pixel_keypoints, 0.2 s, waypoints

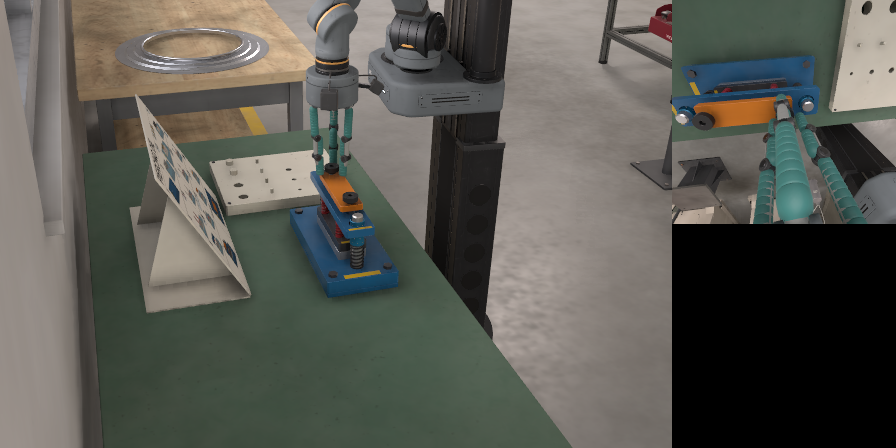R -8 -117 1682, 0 87 49, -82 -28 50, 37. Base. Camera 879, 1 -88 -48

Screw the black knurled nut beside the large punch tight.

R495328500509413506482410494 B500500500
